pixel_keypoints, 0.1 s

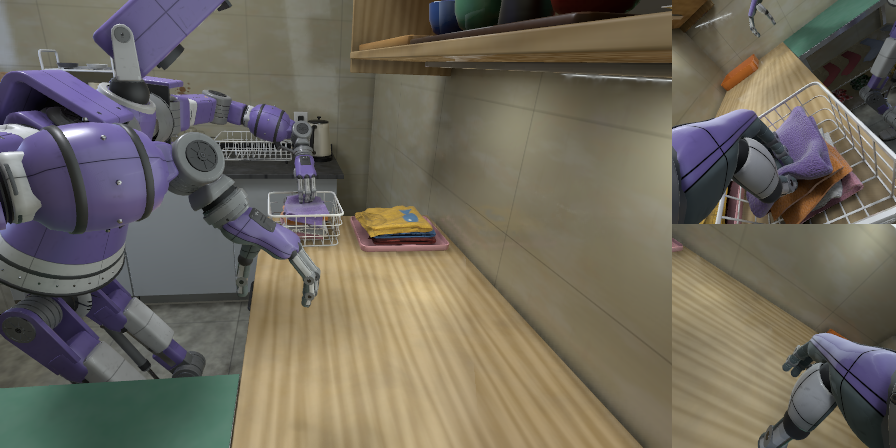R -93 101 596, -4 92 38, 100 4 2, 83, tips 15 -2 124, 21 95 125, 4 96 126, -12 96 122. L -112 -87 1285, -2 94 33, -24 -33 91, 13, tips 15 -32 124, 21 -61 126, 4 -61 125, -13 -61 123. Base. Camera 528, 4 -92 -38

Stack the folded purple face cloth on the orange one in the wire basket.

R437488500407595500471598500t500501500i500500500m500500500r500500500 L465406495464455510466463496t500511500i500488498m501489500r500492499 B500500500
